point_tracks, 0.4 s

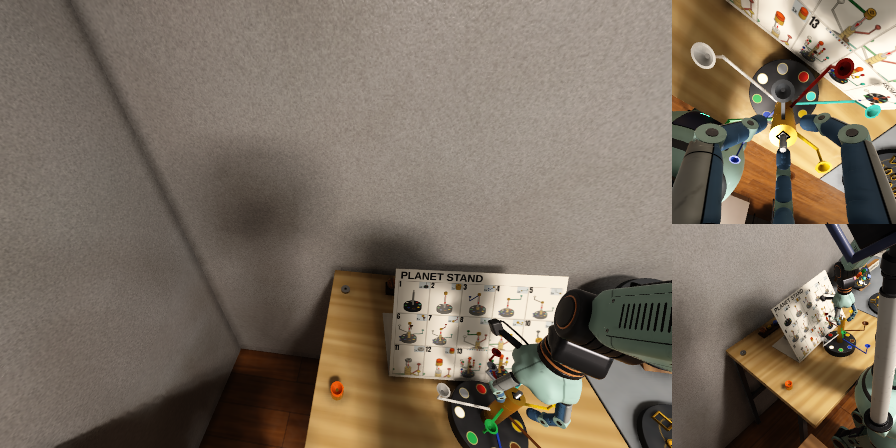R 351 334 474, 0 80 60, 100 -1 1, 44, tips 0 -30 146, 26 14 146, -26 14 146. Base. Camera 733, 0 -79 -61
0: (547.9, 367.4, 0.402)
1: (499.4, 395.1, 0.474)
2: (532.0, 394.7, 0.474)
3: (0.000, -0.030, 0.146)
4: (0.026, 0.014, 0.146)
5: (-0.026, 0.014, 0.146)
base: (0.000, 0.000, 0.000)

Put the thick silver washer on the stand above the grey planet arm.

0: (548.2, 345.1, 0.380)
1: (497.4, 377.9, 0.451)
2: (531.3, 376.9, 0.453)
3: (0.000, -0.030, 0.147)
4: (0.026, 0.015, 0.147)
5: (-0.026, 0.015, 0.146)
